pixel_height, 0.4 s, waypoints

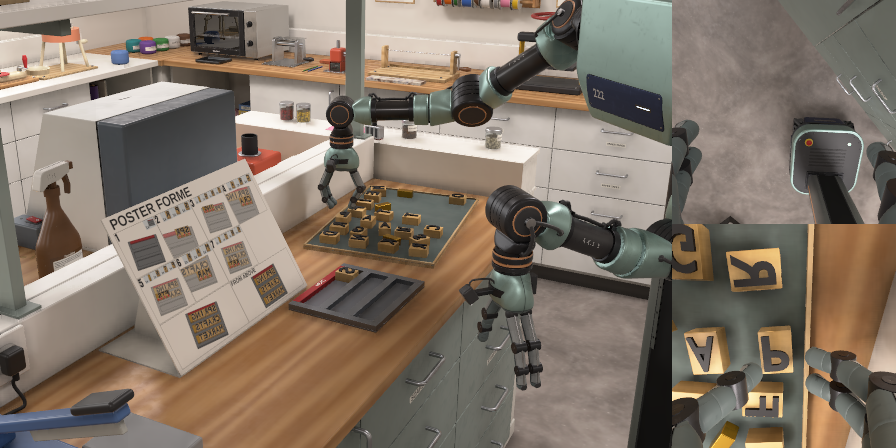R 15 701 1982, 1 100 -1, -95 1 32, 33, tips 0 -26 146, 12 25 147, -12 25 147. L 264 651 1127, 0 100 -1, -30 1 96, 126, tips 0 75 145, 12 -74 147, -12 -74 147. Base. Camera 760, 0 36 93, 100 0 0

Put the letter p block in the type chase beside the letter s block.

R342200066501500500499t500500500i500500500m500500500 L508359106501500500500 B500504501
